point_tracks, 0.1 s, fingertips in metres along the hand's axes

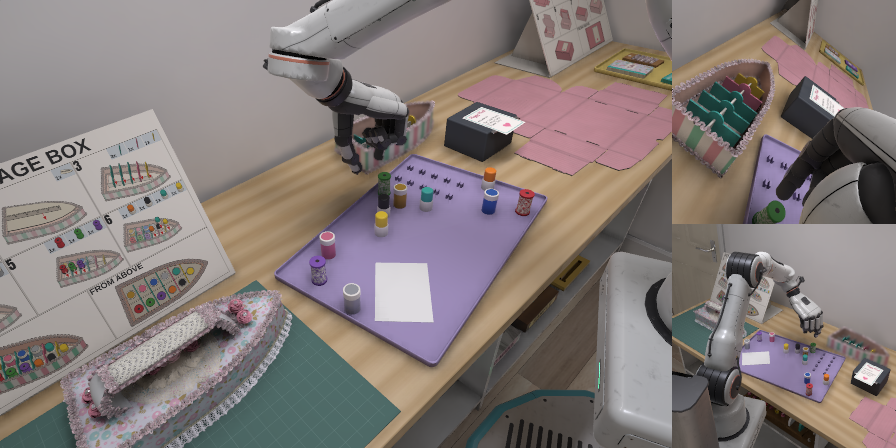R 62 -130 897, 10 74 67, 76 -49 42, 21, tips 21 37 176, 22 96 178, 9 62 106, -14 57 94, -31 56 85. Base. Camera 570, -5 -77 -64
0: (362.9, 100.5, 0.817)
1: (359.1, 161.2, 0.888)
2: (374.4, 152.1, 0.906)
3 thumb: (0.021, 0.037, 0.176)
4 index: (0.022, 0.096, 0.178)
5 middle: (0.009, 0.062, 0.106)
6 ring: (-0.014, 0.057, 0.094)
7 little: (-0.031, 0.056, 0.085)
base: (0.000, 0.000, 0.000)

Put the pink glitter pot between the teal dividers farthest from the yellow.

0: (351.5, 114.0, 0.785)
1: (348.3, 176.3, 0.855)
2: (364.2, 166.7, 0.873)
5 middle: (0.009, 0.062, 0.105)
7 little: (-0.030, 0.056, 0.084)
